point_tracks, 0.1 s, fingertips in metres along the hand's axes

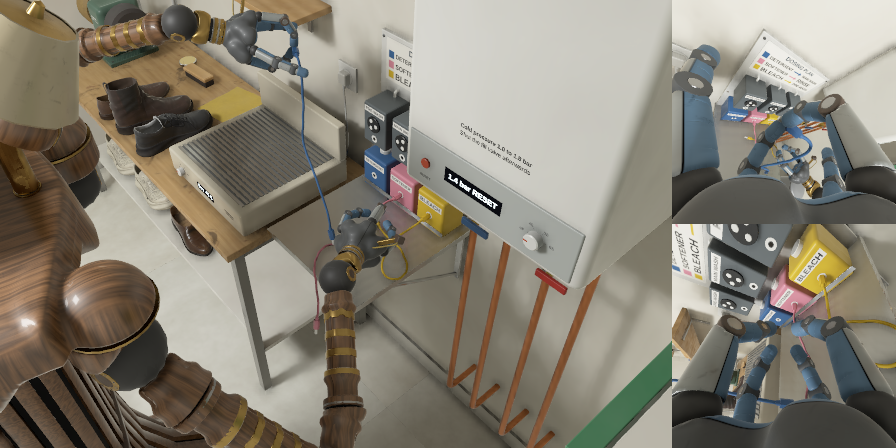R 103 -10 1592, 35 -46 82, -34 75 57, 36, tips 0 -28 179, 28 0 179, 0 28 179, -28 0 179. L -96 -431 1525, 94 11 32, 30 -72 -63, 0, tips 0 9 161, 115 0 177, 1 -10 161, -115 0 177. Base. Camera 2115, -4 -71 -70
0: (360.2, 241.6, 1.494)
1: (379.4, 210.6, 1.576)
2: (371.0, 227.1, 1.608)
3 thumb: (0.000, -0.028, 0.179)
4 index: (0.028, 0.000, 0.179)
5 middle: (0.000, 0.028, 0.179)
6 ring: (-0.028, 0.000, 0.179)
10: (247.7, 36.9, 1.487)
11: (297.0, 43.4, 1.519)
12: (294.9, 50.7, 1.531)
13 thumb: (0.000, 0.009, 0.161)
14 index: (0.115, 0.000, 0.177)
15 middle: (0.001, -0.010, 0.161)
16 ring: (-0.115, 0.000, 0.177)
base: (0.000, 0.000, 0.000)

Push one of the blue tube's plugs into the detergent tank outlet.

3 thumb: (0.000, -0.028, 0.178)
5 middle: (0.000, 0.028, 0.178)
10: (247.6, 36.8, 1.487)
11: (297.0, 43.4, 1.519)
12: (294.9, 50.7, 1.531)
13 thumb: (0.000, -0.011, 0.142)
14 index: (0.115, 0.000, 0.178)
15 middle: (0.000, 0.021, 0.129)
16 ring: (-0.115, 0.000, 0.178)
